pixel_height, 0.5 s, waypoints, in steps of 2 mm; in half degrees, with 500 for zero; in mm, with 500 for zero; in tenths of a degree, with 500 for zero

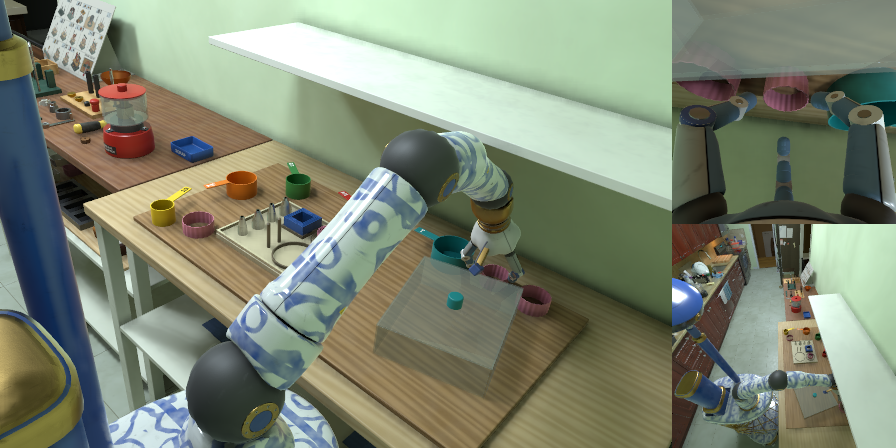R 377 656 952, 33 87 37, -48 -19 86, 70, tips 0 -43 146, 37 21 146, -38 21 146. Base. Camera 1585, 3 52 85, 100 -6 0

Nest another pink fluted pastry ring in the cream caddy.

R495273449481502523501t500500500i500500500m500500500 B500500500
